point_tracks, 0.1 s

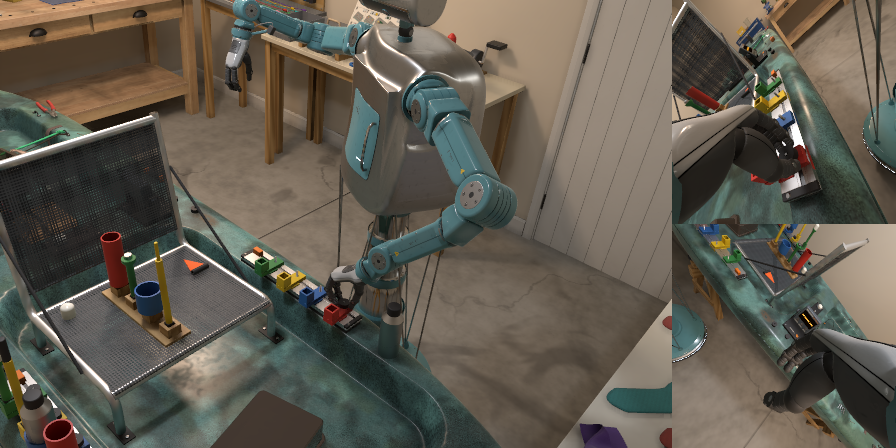R -296 -451 2006, 11 66 75, -55 67 -51, 44, tips 15 17 125, 23 76 125, 7 76 126. L 23 195 1578, -6 83 56, 86 33 -39, 20, tips 16 -30 125, 24 -64 125, 6 -66 125. Base. Camera 1066, 6 -83 -55
0: (233.4, 48.8, 1.917)
1: (248.2, 75.8, 2.022)
2: (235.7, 86.9, 1.990)
3: (0.015, 0.017, 0.125)
4: (0.023, 0.076, 0.125)
5: (0.007, 0.076, 0.126)
10: (347.4, 262.8, 1.511)
11: (351.0, 303.9, 1.570)
12: (337.1, 297.9, 1.586)
13: (0.016, -0.030, 0.125)
14: (0.024, -0.064, 0.125)
15: (0.006, -0.066, 0.125)
base: (0.000, 0.000, 0.000)

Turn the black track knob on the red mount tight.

10: (347.7, 262.9, 1.511)
11: (348.3, 303.3, 1.571)
12: (340.3, 298.9, 1.583)
13: (0.016, -0.040, 0.123)
14: (0.023, -0.060, 0.124)
15: (0.006, -0.061, 0.124)
